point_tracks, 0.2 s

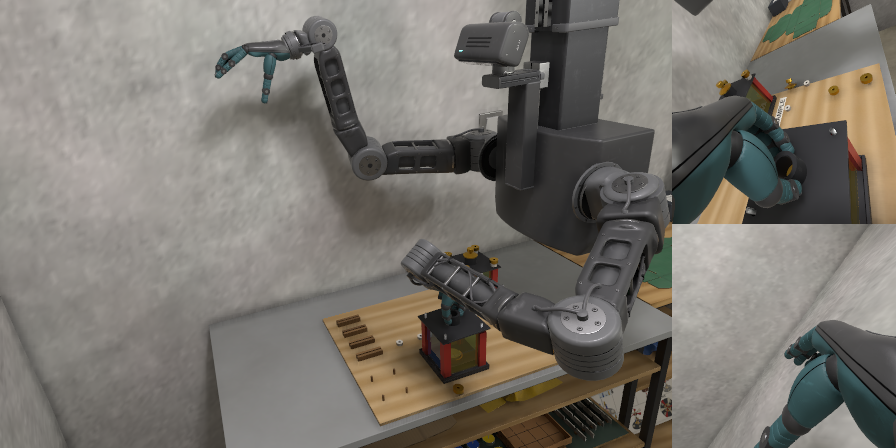R -219 -324 1114, -49 84 22, -84 -39 -38, 96, tips 15 -12 123, 21 106 124, 4 106 125, -13 107 122. L 282 219 1146, 10 91 41, -64 37 -67, 28, tips 15 -25 124, 24 -68 125, 7 -69 125, -11 -43 56. Base. Camera 830, -10 -91 -39
0: (265.2, 37.7, 1.088)
1: (263.8, 97.3, 1.135)
2: (218.6, 72.4, 1.092)
3: (0.015, -0.012, 0.123)
4: (0.021, 0.106, 0.124)
5: (0.004, 0.106, 0.125)
6: (-0.013, 0.107, 0.122)
10: (451.8, 270.7, 1.097)
11: (446.9, 318.8, 1.130)
12: (456.4, 308.7, 1.162)
13: (0.015, -0.025, 0.124)
14: (0.024, -0.068, 0.125)
15: (0.007, -0.069, 0.125)
16: (-0.011, -0.043, 0.056)
base: (0.000, 0.000, 0.000)

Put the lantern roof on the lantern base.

10: (451.9, 272.3, 1.098)
11: (448.5, 318.7, 1.136)
12: (455.0, 311.7, 1.159)
13: (0.017, -0.044, 0.119)
14: (0.023, -0.060, 0.123)
15: (0.006, -0.059, 0.122)
16: (-0.011, -0.043, 0.055)
